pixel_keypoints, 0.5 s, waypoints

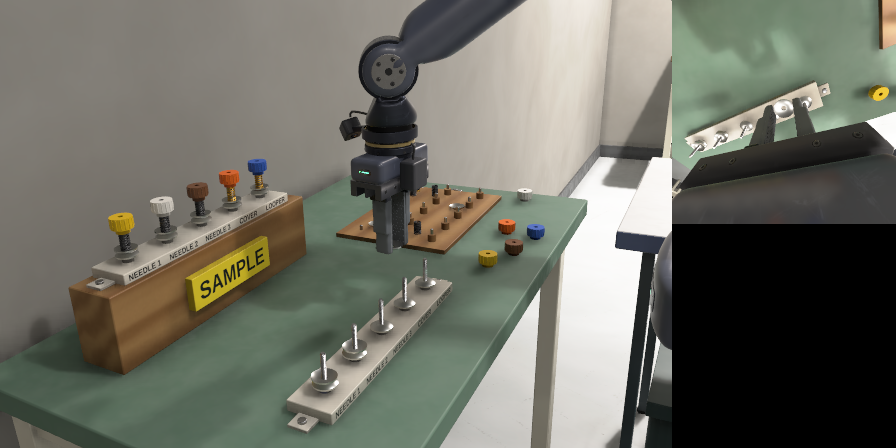R 75 20 857, 5 93 35, 62 -31 72, 27. Base. Camera 410, -5 -94 -35

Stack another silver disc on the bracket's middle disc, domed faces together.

R541436384535589392552572387 B500500500
